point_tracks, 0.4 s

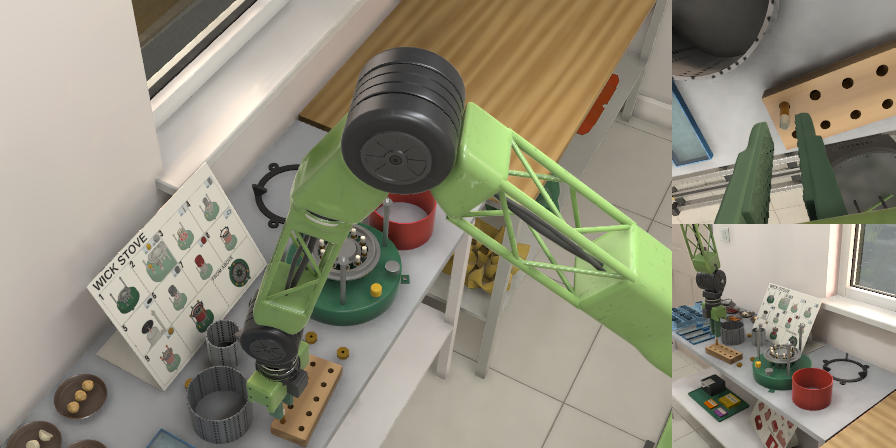R -90 306 1571, 0 66 75, 50 -65 57, 20. Base. Camera 1445, 0 -66 -75
0: (277.5, 368.7, 1.481)
1: (274.2, 417.4, 1.560)
2: (287.0, 399.2, 1.582)
base: (0.000, 0.000, 0.000)

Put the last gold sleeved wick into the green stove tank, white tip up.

0: (277.9, 372.7, 1.491)
1: (274.5, 420.8, 1.570)
2: (287.4, 402.7, 1.592)
